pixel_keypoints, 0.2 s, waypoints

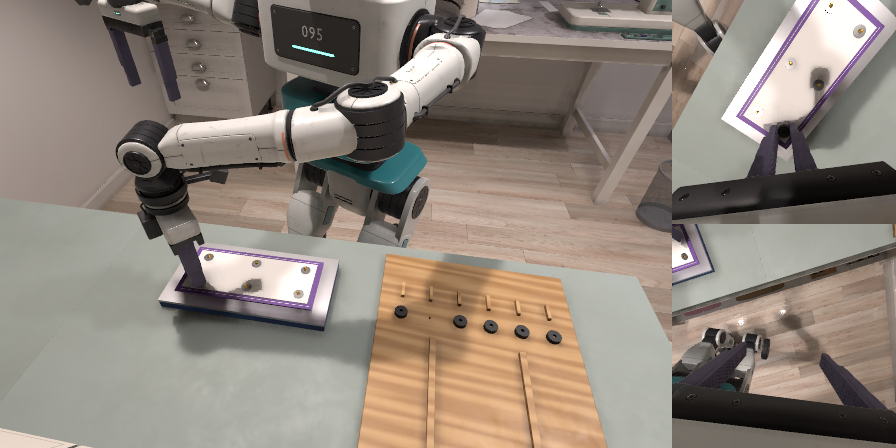R -401 -301 864, 0 74 67, -82 -38 42, 128. L -253 90 706, 0 74 68, 56 56 -61, 21. Base. Camera 587, 0 -74 -67

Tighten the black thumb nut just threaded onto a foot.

R299207500 L340500500358589492359558506 B500500500
